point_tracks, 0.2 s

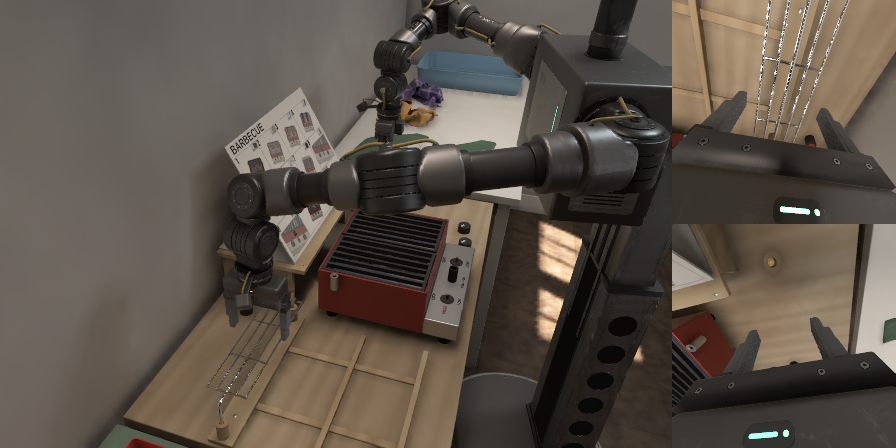R 144 -197 1565, -2 84 54, 32 -50 80, 70. L -149 198 1042, -1 84 54, -95 -18 27, 98. Base. Camera 859, 2 -84 -53
0: (387.4, 115.9, 1.500)
1: (380.6, 161.5, 1.528)
2: (388.1, 149.1, 1.601)
10: (254.0, 276.2, 0.978)
11: (230.9, 318.2, 1.058)
12: (286.2, 332.5, 1.027)
base: (0.000, 0.000, 0.000)

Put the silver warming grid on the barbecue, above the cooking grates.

0: (387.3, 116.0, 1.500)
1: (380.5, 161.6, 1.528)
2: (388.0, 149.1, 1.601)
10: (255.0, 289.3, 0.994)
11: (232.1, 329.6, 1.074)
12: (286.6, 343.9, 1.043)
